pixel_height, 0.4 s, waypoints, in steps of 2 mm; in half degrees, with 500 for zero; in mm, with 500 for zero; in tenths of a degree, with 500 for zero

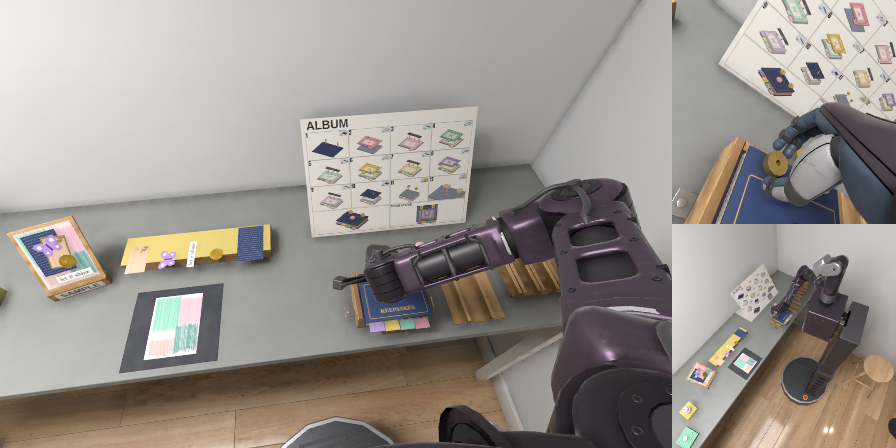R 76 641 332, 0 100 0, 8 0 100, 28, tips 12 19 104, 20 59 106, 6 59 105, -8 33 52, -18 34 46. Base. Camera 1575, 0 81 59, 100 0 0

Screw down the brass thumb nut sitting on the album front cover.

R371273467500494500499t500499500i500499500m500500500r500501504l501499504 B500500500
